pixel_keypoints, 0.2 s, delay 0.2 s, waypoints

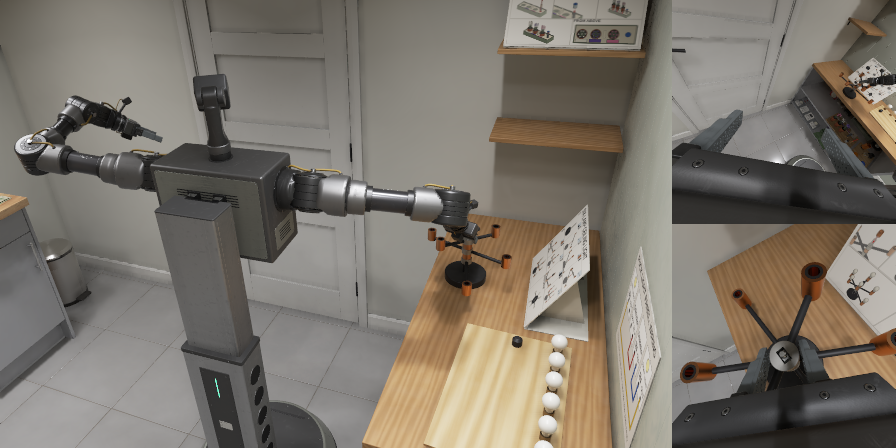R 473 51 1892, 45 40 80, 77 28 -57, 41. L -674 -327 1976, 79 28 55, 48 30 -83, 110. Base. Camera 1186, -5 -86 -50

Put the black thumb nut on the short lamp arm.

R622500499622515501639524498 L288350500 B500500500
